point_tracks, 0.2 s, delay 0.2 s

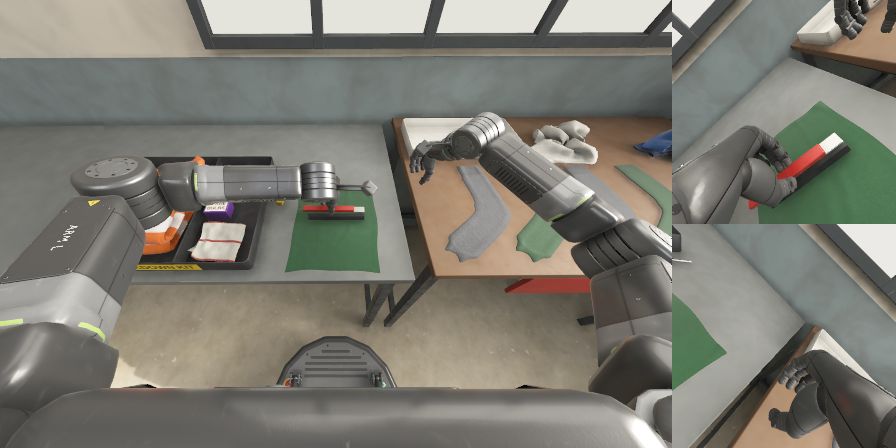R 248 -148 671, 0 57 82, -22 -80 56, 36, tips 15 21 124, 21 72 125, 4 72 125, -13 73 122, -28 75 110. L -12 -51 647, 0 57 82, -7 82 -57, 12, tips 15 -32 125, 21 -59 125, 4 -59 125, -13 -58 121, -28 -57 109. Base. Head 0 52. Camera 560, 0 -57 -82
0: (432.0, 138.4, 0.573)
1: (421.7, 180.2, 0.656)
2: (413.7, 167.5, 0.687)
3: (0.015, 0.021, 0.124)
4: (0.021, 0.072, 0.125)
5: (0.004, 0.072, 0.125)
6: (-0.013, 0.073, 0.122)
7: (-0.028, 0.075, 0.110)
10: (330.2, 174.0, 0.548)
11: (330.4, 209.7, 0.638)
12: (331.3, 201.0, 0.656)
13: (0.015, -0.032, 0.125)
14: (0.021, -0.059, 0.125)
15: (0.004, -0.059, 0.125)
16: (-0.013, -0.058, 0.121)
17: (-0.028, -0.057, 0.109)
base: (0.000, 0.000, 0.000)
head: (0.002, 0.908)

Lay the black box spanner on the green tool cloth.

0: (431.9, 139.1, 0.577)
1: (421.8, 180.5, 0.660)
2: (413.9, 168.0, 0.691)
3: (0.015, 0.022, 0.124)
4: (0.020, 0.072, 0.125)
10: (332.7, 179.1, 0.560)
11: (332.7, 211.7, 0.652)
12: (333.2, 206.4, 0.664)
13: (0.017, -0.060, 0.114)
14: (0.020, -0.041, 0.118)
15: (0.005, -0.053, 0.122)
16: (-0.012, -0.054, 0.120)
